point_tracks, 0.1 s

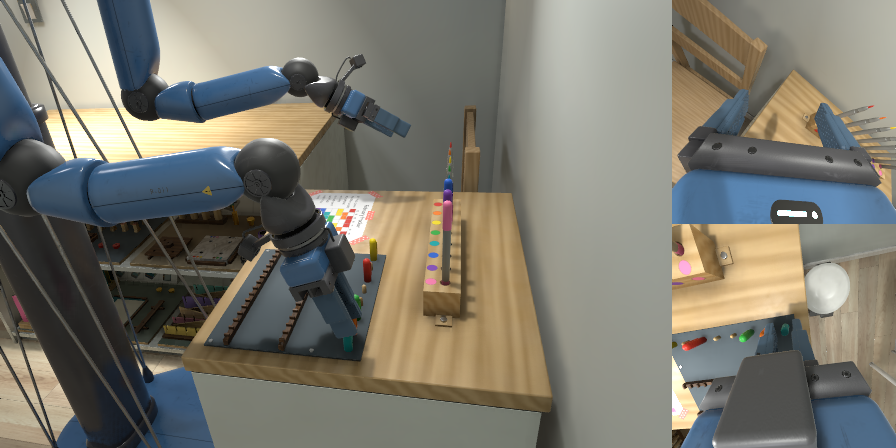R 14 125 638, 41 83 37, -21 49 -85, 24. L 125 -199 1016, 88 42 22, 15 19 -97, 94. Base. Camera 1273, -9 -87 -48
0: (305.6, 243.6, 0.593)
1: (348.6, 307.3, 0.657)
2: (342.0, 329.3, 0.619)
10: (344.2, 101.0, 0.990)
11: (402.4, 127.8, 0.960)
12: (387.6, 128.1, 1.071)
base: (0.000, 0.000, 0.000)

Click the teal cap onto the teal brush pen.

0: (307.4, 256.6, 0.602)
1: (349.6, 318.1, 0.666)
2: (343.2, 340.4, 0.628)
10: (344.3, 100.9, 0.990)
11: (402.5, 127.8, 0.960)
12: (387.7, 128.1, 1.071)
